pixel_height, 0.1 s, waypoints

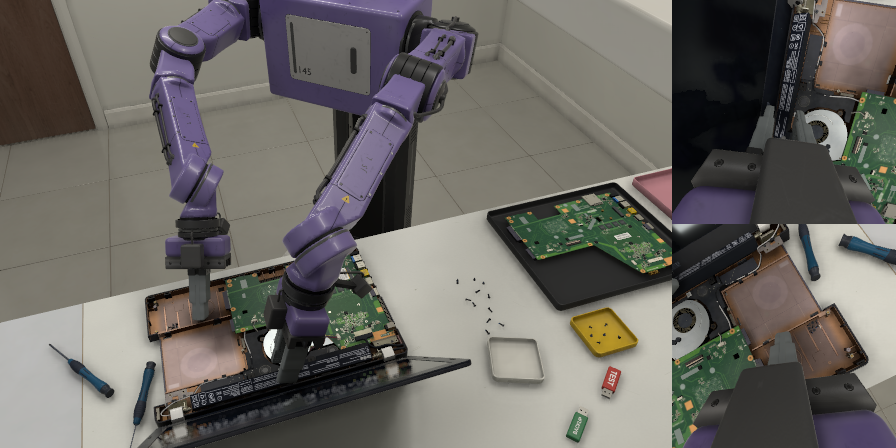R -244 724 616, -1 80 -60, -100 0 3, 0. L -95 698 492, -28 94 -21, -30 13 95, 29. Camera 746, -2 66 75, 100 3 0

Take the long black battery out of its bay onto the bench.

R199310022 L285365044500501500500
